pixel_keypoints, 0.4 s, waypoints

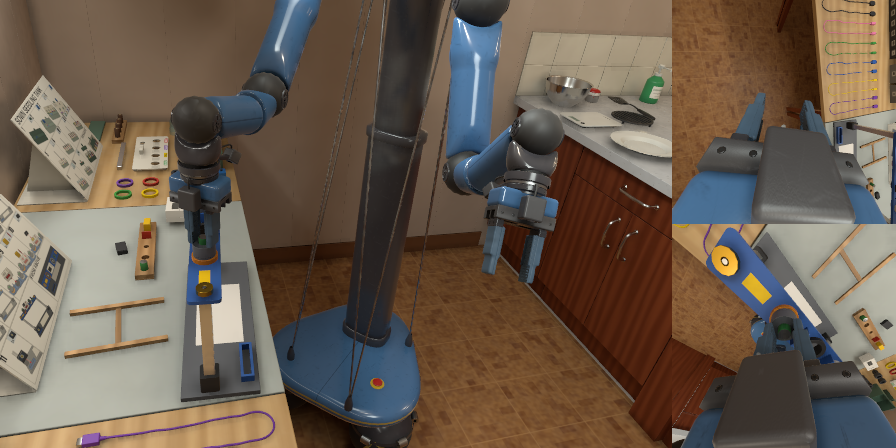R -243 23 936, -9 85 51, -95 -23 22, 27. L 267 72 793, -23 97 -6, -97 -23 -11, 51. Base. Camera 813, 8 -85 -52

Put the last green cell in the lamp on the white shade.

R361409487 L685457500 B500500500
